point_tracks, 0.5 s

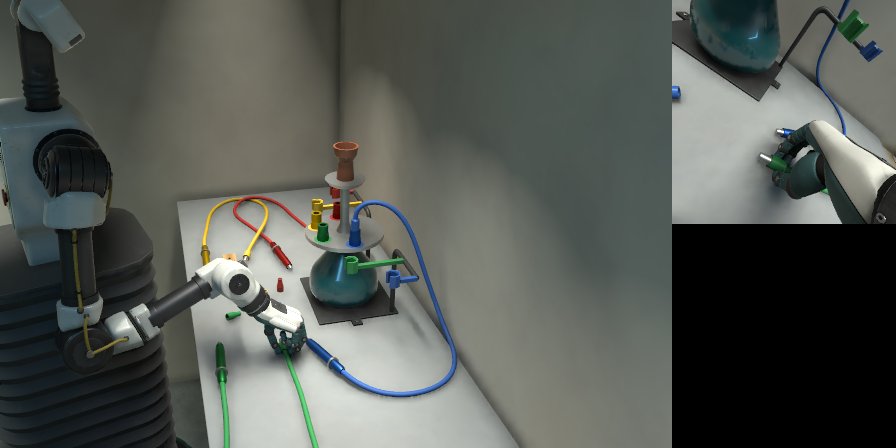R -113 275 1489, -1 89 45, 98 -8 18, 12, tips 14 32 124, 24 59 125, 6 58 125, -10 41 63, -21 40 56. Base. Camera 922, 1 -90 -44
0: (283.0, 301.3, 1.435)
1: (277.1, 347.5, 1.486)
2: (291.4, 346.0, 1.492)
3: (0.014, 0.032, 0.124)
4: (0.024, 0.059, 0.125)
5: (0.006, 0.058, 0.125)
6: (-0.010, 0.041, 0.063)
7: (-0.021, 0.040, 0.056)
base: (0.000, 0.000, 0.000)

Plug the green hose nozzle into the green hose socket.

0: (286.5, 276.7, 1.426)
1: (285.9, 324.6, 1.475)
2: (294.7, 322.5, 1.482)
3: (0.017, 0.053, 0.117)
4: (0.022, 0.048, 0.122)
5: (0.006, 0.050, 0.121)
6: (-0.010, 0.042, 0.057)
7: (-0.021, 0.041, 0.053)
